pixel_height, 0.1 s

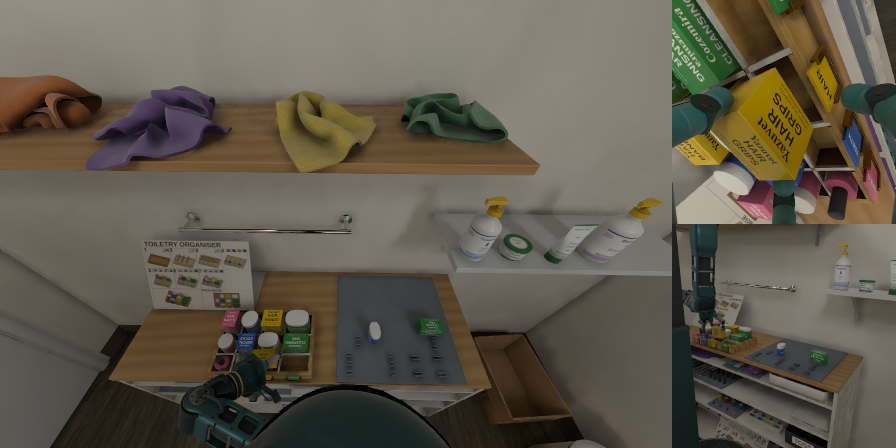R -230 815 207, 1 91 42, -86 22 -45, 82, tips 0 -49 153, 47 27 153, -39 22 153. Base. Head 8 44. Camera 924, 0 69 72, 100 0 0

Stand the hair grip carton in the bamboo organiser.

R261366102499500501485t500509499i500500500m510494498
